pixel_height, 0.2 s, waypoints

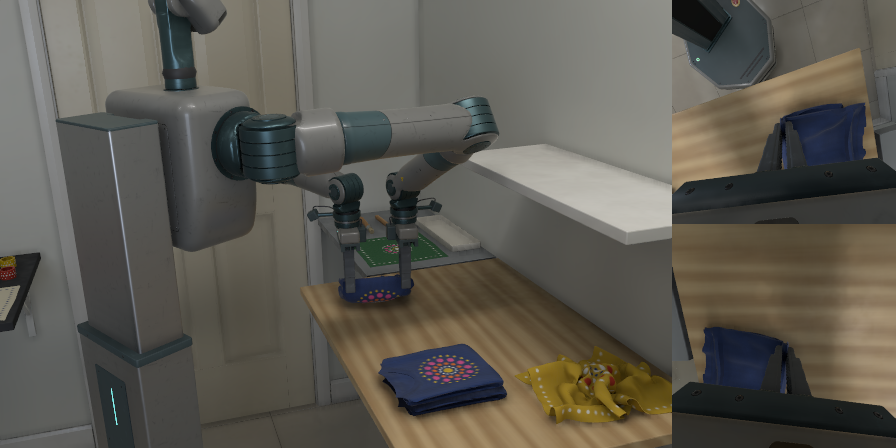R 144 704 1700, 0 100 1, 9 1 -100, 9. L 2 703 1687, 0 100 1, -8 -1 100, 8. Base. Camera 764, -1 30 95, 100 5 0

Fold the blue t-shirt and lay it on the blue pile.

R403270091500499500496 L348275091500499500498 B500500500
